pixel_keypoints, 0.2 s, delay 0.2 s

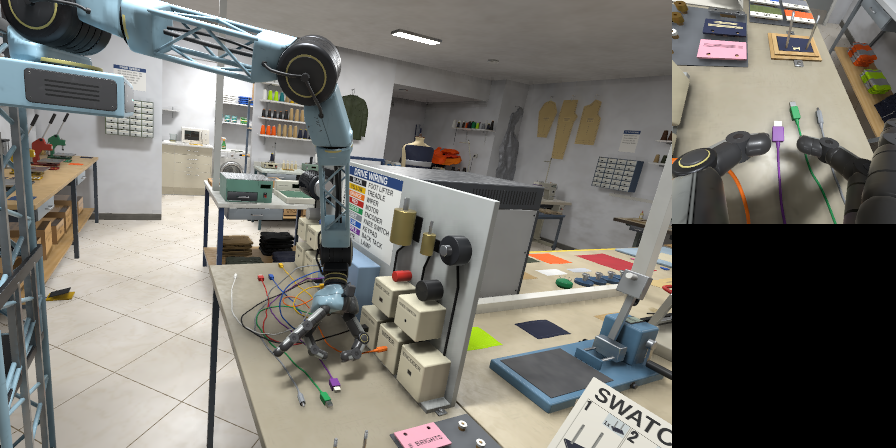R -4 312 872, -2 86 -51, -94 -19 -28, 30, tips 0 -28 158, 30 125 157, 0 26 160, -30 125 156. Base. Camera 565, 11 -96 -24

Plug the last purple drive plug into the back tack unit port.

R498628500505705498488702501t500500500i500500500m500500500r500500499 B500500500
